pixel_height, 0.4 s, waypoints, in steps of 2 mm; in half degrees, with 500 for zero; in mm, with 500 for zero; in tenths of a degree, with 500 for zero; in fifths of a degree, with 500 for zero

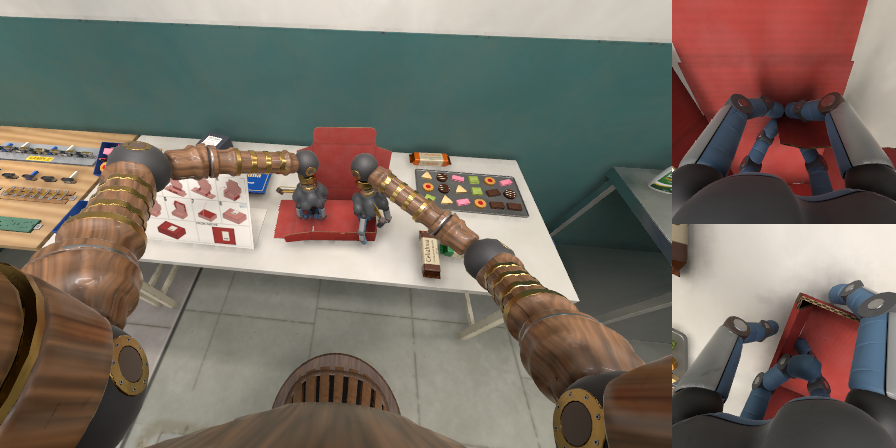R 146 800 568, 21 98 -3, -87 20 46, 33, tips 0 -25 180, 90 0 179, 9 29 185, 29 1 106. L -92 820 626, 1 100 6, -70 -4 72, 13, tips 0 15 173, 14 1 172, -1 -17 172, -15 -1 173. Base. Head 5 55. Camera 1684, 0 82 57, 100 0 0

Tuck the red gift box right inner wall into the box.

R373225430497501501489t500500500i499500500m495489496r497500511 L312214426500500501509t500506504i506499503m501496504r496501503 E500500
